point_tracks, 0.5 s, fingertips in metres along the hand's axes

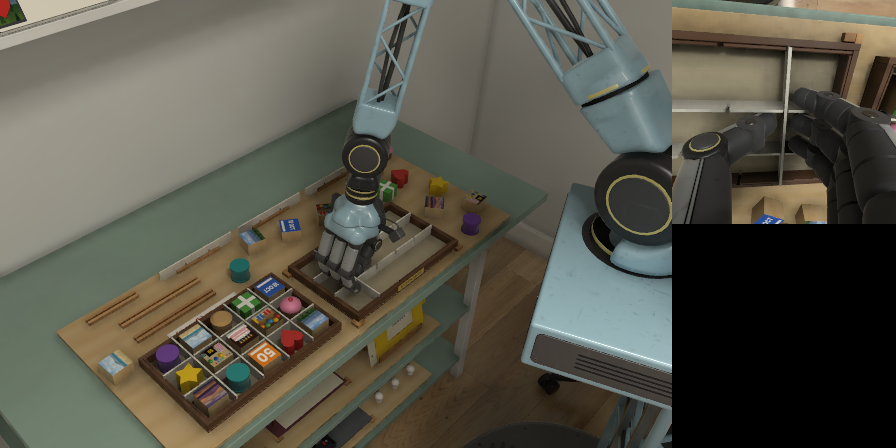R 30 94 1383, -9 82 57, -69 36 -63, 15, tips 0 -20 175, 30 18 178, 0 18 178, -30 17 178. Base. Camera 987, 2 -78 -63
0: (356.6, 220.8, 1.315)
1: (356.1, 267.2, 1.394)
2: (344.3, 274.3, 1.372)
3 thumb: (0.000, -0.020, 0.175)
4 index: (0.030, 0.018, 0.178)
5 middle: (0.000, 0.018, 0.178)
6 ring: (-0.030, 0.017, 0.178)
base: (0.000, 0.000, 0.000)

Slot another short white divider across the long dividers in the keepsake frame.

0: (326.0, 200.5, 1.293)
1: (327.5, 249.0, 1.372)
2: (312.6, 254.0, 1.354)
3 thumb: (0.000, -0.021, 0.175)
